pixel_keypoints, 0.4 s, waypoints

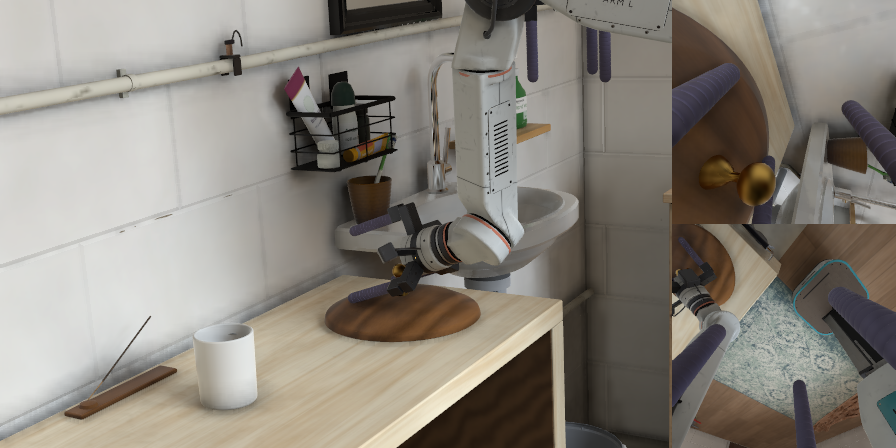R 368 -233 1715, 7 97 23, 55 -23 81, 116. L 54 73 1817, -70 25 66, -33 -94 1, 115. Camera 560, -7 -97 -23

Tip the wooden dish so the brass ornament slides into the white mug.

R736155499721281500754265500 L630555468557522470588646469
